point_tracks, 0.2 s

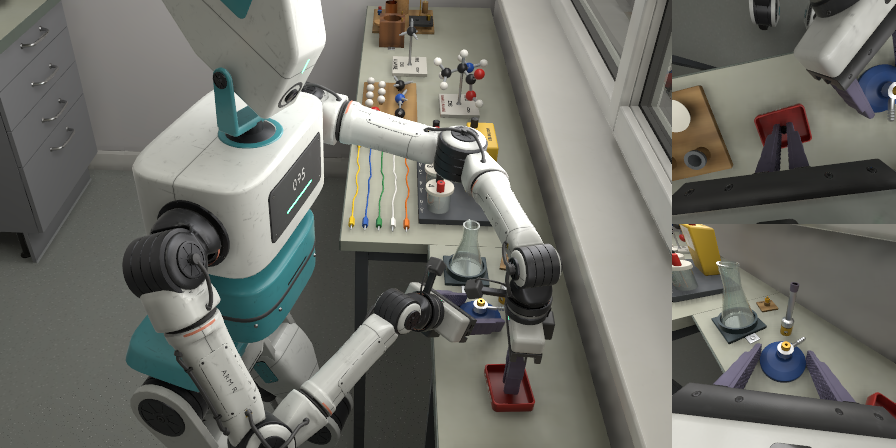R 274 168 1363, 67 9 74, 63 46 -63, 82. L 299 270 1213, 1 80 60, 12 -59 80, 11. Base. Camera 967, -1 -80 -60
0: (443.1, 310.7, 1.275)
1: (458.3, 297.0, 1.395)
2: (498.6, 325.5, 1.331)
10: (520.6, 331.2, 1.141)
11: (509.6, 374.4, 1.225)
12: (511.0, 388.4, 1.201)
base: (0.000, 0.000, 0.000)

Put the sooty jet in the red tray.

0: (443.2, 310.7, 1.275)
1: (460.2, 298.3, 1.392)
2: (496.6, 324.0, 1.335)
10: (520.2, 332.5, 1.143)
11: (509.1, 373.1, 1.232)
12: (510.9, 392.0, 1.198)
